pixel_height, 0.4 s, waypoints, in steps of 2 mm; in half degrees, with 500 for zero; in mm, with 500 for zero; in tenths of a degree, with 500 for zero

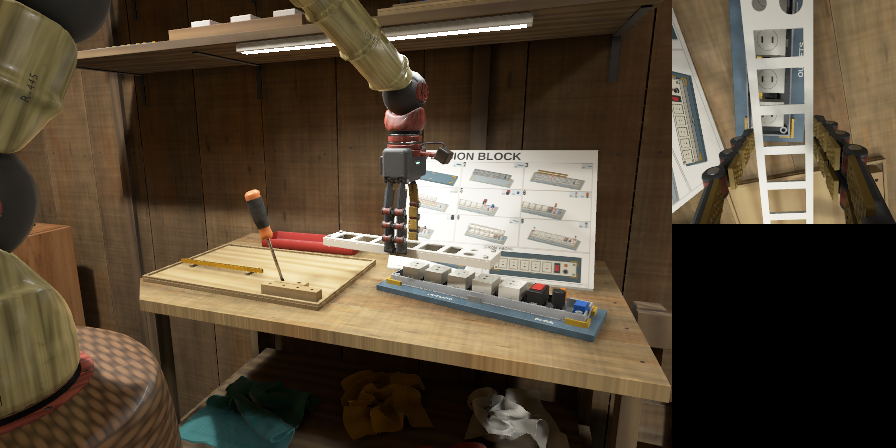R 131 222 870, 1 100 0, -57 0 -82, 65. Base. Camera 1130, 0 21 98, 100 2 0

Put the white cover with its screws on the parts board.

R339231454500491500491 B500500500
